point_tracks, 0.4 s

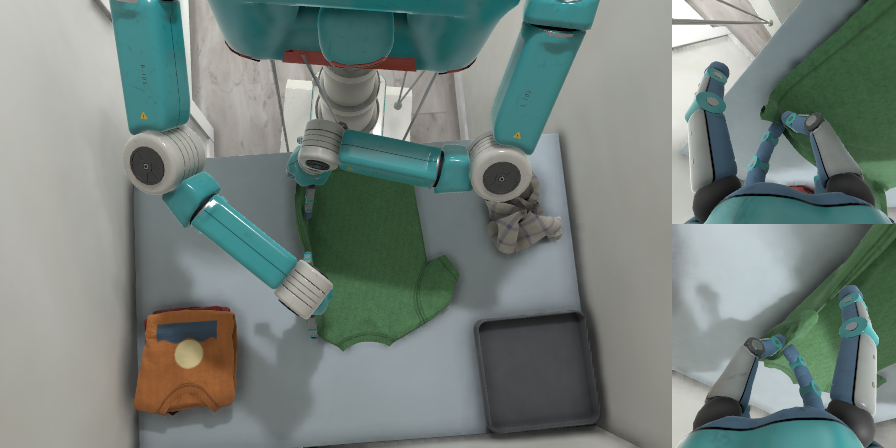R -48 136 1040, 1 17 99, 100 -8 1, 0, tips 0 -6 124, 76 0 122, 0 7 122, -75 0 122. L -65 -98 1109, -19 15 97, 98 -7 21, 0, tips 0 6 123, 75 0 122, 0 -7 124, -81 0 120. Base. Camera 1932, 0 -13 -99
0: (306.4, 291.1, 0.922)
1: (304.9, 294.4, 1.040)
2: (315.3, 293.5, 1.040)
3: (0.000, -0.006, 0.124)
4: (0.076, 0.000, 0.122)
5: (0.000, 0.007, 0.122)
6: (-0.075, 0.000, 0.122)
10: (312.3, 159.3, 0.993)
11: (308.1, 174.7, 1.111)
12: (298.5, 175.2, 1.107)
13: (0.000, 0.006, 0.123)
14: (0.075, 0.000, 0.122)
15: (0.000, -0.007, 0.124)
16: (-0.081, 0.000, 0.120)
base: (0.000, 0.000, 0.000)

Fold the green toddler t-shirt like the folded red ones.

0: (313.0, 288.5, 0.924)
1: (311.3, 293.4, 1.042)
2: (321.7, 292.5, 1.042)
3: (0.000, 0.028, 0.092)
5: (0.000, -0.033, 0.077)
10: (316.3, 158.8, 0.994)
11: (309.4, 174.6, 1.112)
12: (299.8, 175.0, 1.107)
13: (0.000, -0.027, 0.093)
14: (0.076, 0.000, 0.122)
15: (0.000, 0.035, 0.074)
16: (-0.085, 0.000, 0.117)
